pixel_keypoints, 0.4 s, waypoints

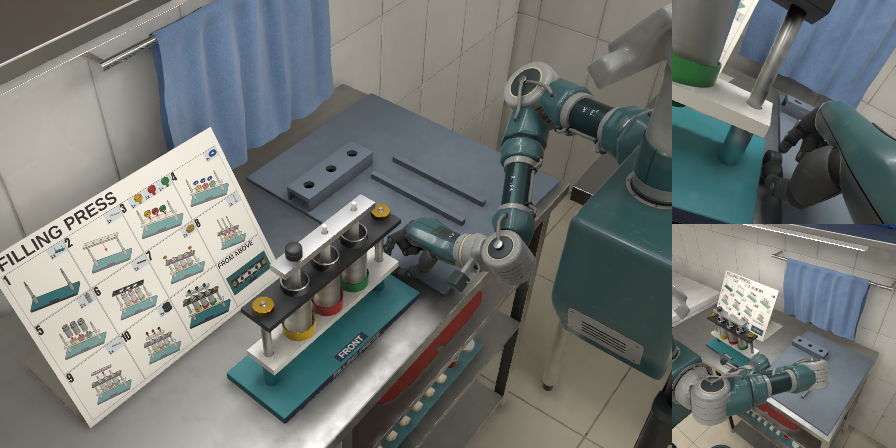R 108 67 1389, -50 47 72, -58 -80 12, 15, tips 15 26 125, 16 68 125, 6 43 74, -10 40 66, -22 39 60. Base. Camera 1036, -1 -73 -68

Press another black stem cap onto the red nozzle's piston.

R598516506564572506553552506t501500499i500500500m500500500r500500500l500500500 B500500500
